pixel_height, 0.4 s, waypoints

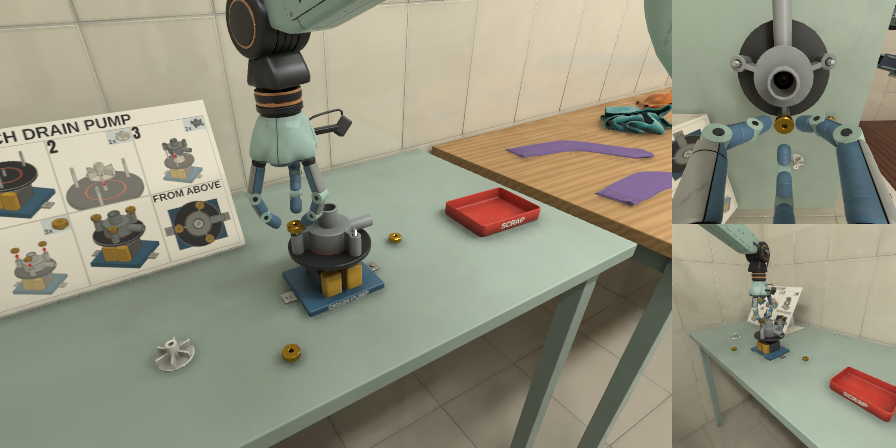R -76 267 490, 0 100 0, -6 0 -100, 35, tips 0 -25 147, 21 12 146, -24 14 147. Camera 422, -2 51 86, 100 5 0

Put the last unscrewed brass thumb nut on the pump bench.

R292212155500547500499t500500500i501500500m501499499
